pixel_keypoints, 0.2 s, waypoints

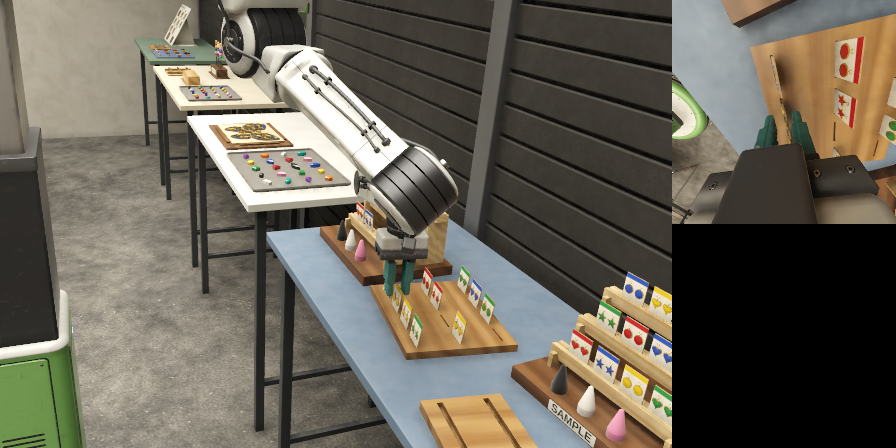R 123 128 1301, -6 92 38, 98 -2 20, 24. Base. Camera 671, 5 -92 -38

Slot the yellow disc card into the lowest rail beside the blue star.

R565511499555593502564592498 B500500500
